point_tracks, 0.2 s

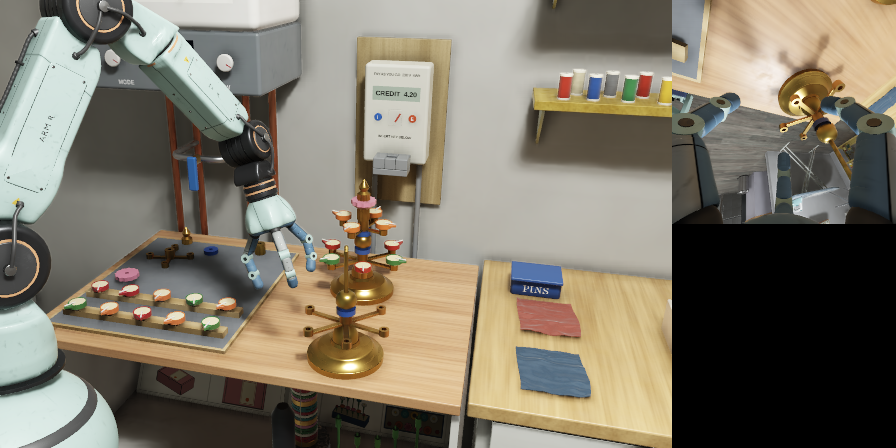R -89 95 1179, 29 95 13, 91 -23 -34, 99, tips 0 -62 147, 47 27 147, -48 28 147. Base. Camera 676, 0 -93 -38
0: (267.0, 212.5, 1.163)
1: (258.7, 280.6, 1.199)
2: (315.7, 267.4, 1.159)
3: (0.000, -0.062, 0.147)
4: (0.047, 0.027, 0.147)
5: (-0.048, 0.028, 0.147)
base: (0.000, 0.000, 0.000)

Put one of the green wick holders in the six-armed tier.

0: (256.3, 217.2, 1.165)
1: (249.0, 283.0, 1.201)
2: (298.1, 274.7, 1.170)
3: (0.000, -0.054, 0.147)
4: (0.037, 0.021, 0.147)
5: (-0.038, 0.022, 0.147)
